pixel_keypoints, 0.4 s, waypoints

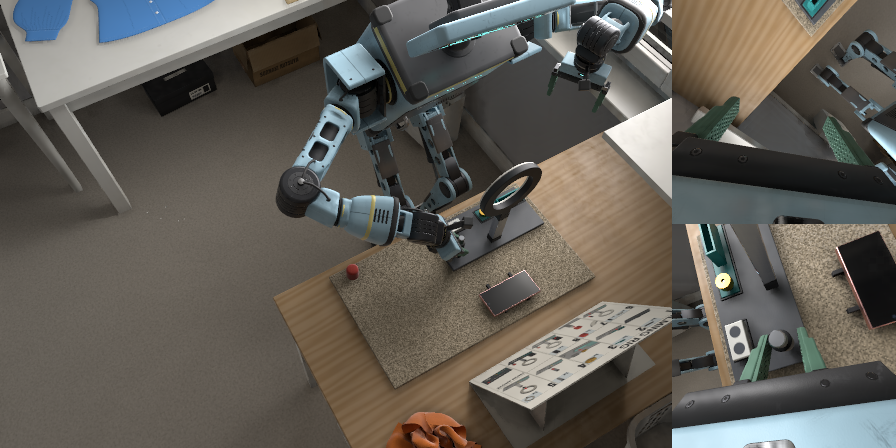R 327 57 1610, 58 22 78, 36 79 -49, 35. L 616 -326 1580, 6 51 86, -85 -42 31, 110. Base. Camera 2267, -5 -51 -86

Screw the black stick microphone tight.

R614533489619527494625533507 L748261500710298500759325501 B499500500
